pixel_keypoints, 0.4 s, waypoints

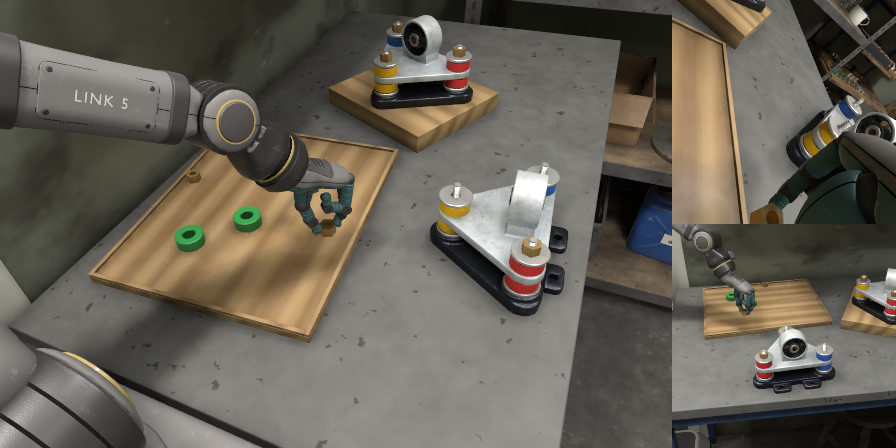R -10 -2 657, 5 74 67, 91 -31 27, 7, tips 12 25 104, 13 51 105, 6 37 53. Base. Camera 516, -6 -74 -67

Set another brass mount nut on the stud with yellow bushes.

R590297491577432492591424491t501512497i502490497m500500500 B500500500
